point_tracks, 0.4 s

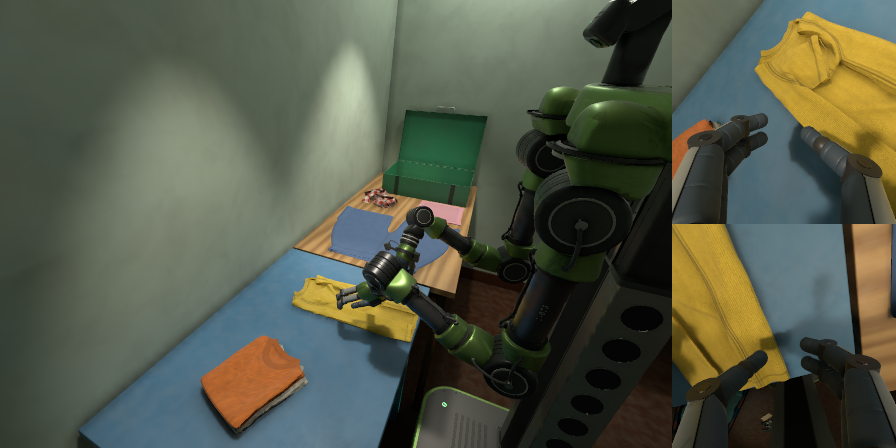R 230 202 1081, -3 89 45, 61 -35 71, 35, tips 0 -27 145, 12 26 146, -12 26 146. L 37 243 939, -59 48 64, 80 29 52, 36, tips 0 27 146, 12 -26 146, -12 -25 147. Base. Camera 742, 2 -89 -46
0: (405.1, 251.5, 1.027)
1: (397.0, 284.4, 1.062)
2: (404.2, 276.8, 1.101)
3: (0.000, -0.027, 0.145)
4: (0.012, 0.026, 0.146)
5: (-0.012, 0.026, 0.146)
10: (373.8, 289.2, 0.862)
11: (354.2, 304.3, 0.953)
12: (339.9, 301.4, 0.924)
13: (0.000, 0.027, 0.146)
14: (0.012, -0.026, 0.146)
15: (-0.012, -0.025, 0.147)
base: (0.000, 0.000, 0.000)

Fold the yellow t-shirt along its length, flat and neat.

0: (410.1, 249.7, 1.032)
1: (401.4, 282.4, 1.068)
2: (409.6, 275.4, 1.105)
3: (0.000, -0.028, 0.146)
10: (375.7, 300.8, 0.843)
11: (353.6, 306.7, 0.945)
12: (341.9, 295.5, 0.927)
14: (0.012, -0.026, 0.147)
